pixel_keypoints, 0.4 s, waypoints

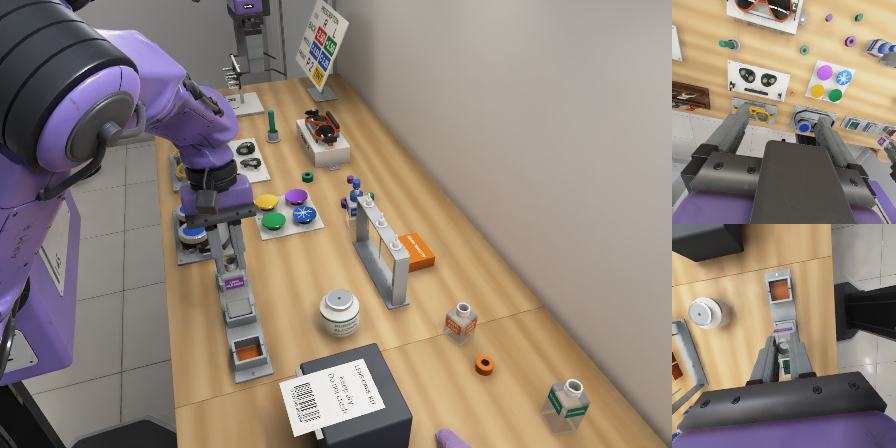R -158 55 746, 9 90 43, -94 21 -25, 19. L -169 -328 988, 2 79 61, 35 57 -74, 94. Base. Camera 626, -1 -79 -61

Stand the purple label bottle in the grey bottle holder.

R380447504406554503384562505 L407155500421266500409238500 B500500500
